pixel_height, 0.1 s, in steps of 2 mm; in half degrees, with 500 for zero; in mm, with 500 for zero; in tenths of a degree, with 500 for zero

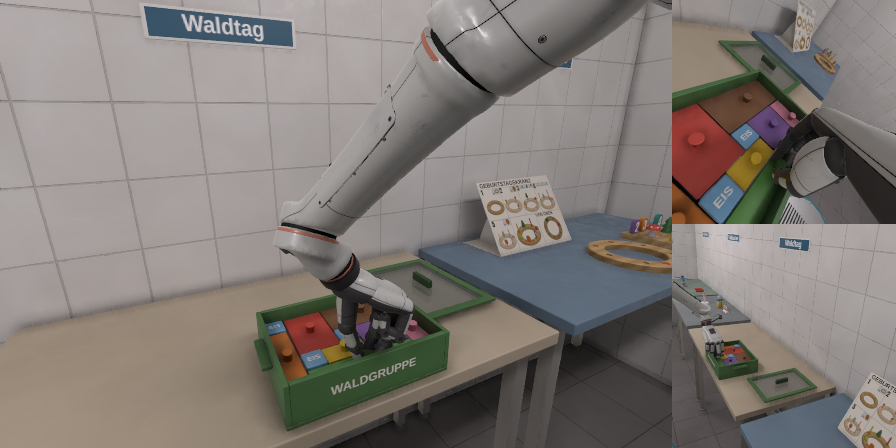R 45 389 508, -4 100 -2, 82 5 57, 10, tips 22 50 176, 34 81 178, 9 82 177, -15 61 79, -31 59 72. Base. Camera 1329, -1 27 96, 100 3 0

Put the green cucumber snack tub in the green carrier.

R366350469500500500490t500511497i499495498m500495498r500500500l501500500 B500500500
